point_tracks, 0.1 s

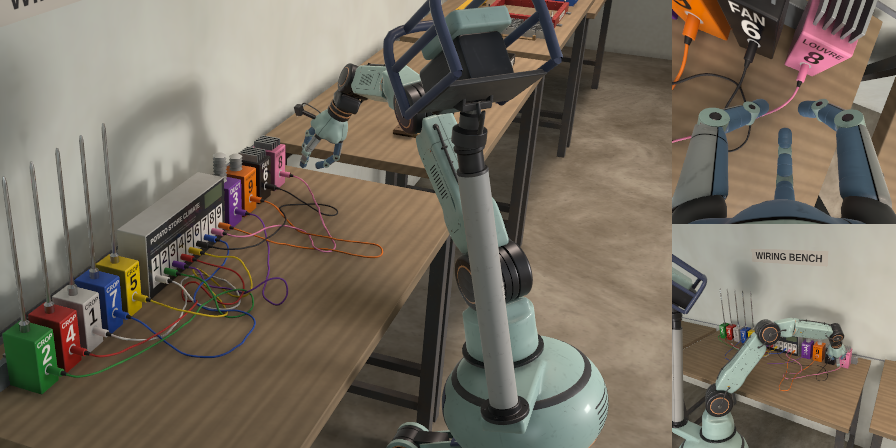R -65 -163 2351, -46 70 54, 49 -30 82, 37, tips 0 -28 147, 22 15 146, -21 14 146. Base. Camera 1005, 3 -89 -45
0: (331.1, 122.8, 2.287)
1: (303.5, 161.5, 2.328)
2: (315.0, 156.0, 2.375)
3: (0.000, -0.028, 0.147)
4: (0.022, 0.015, 0.146)
5: (-0.021, 0.014, 0.146)
base: (0.000, 0.000, 0.000)

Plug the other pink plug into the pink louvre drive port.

0: (345.9, 117.3, 2.238)
1: (315.8, 158.2, 2.271)
2: (331.0, 150.9, 2.333)
3: (0.000, -0.036, 0.147)
4: (0.031, 0.019, 0.147)
5: (-0.030, 0.018, 0.147)
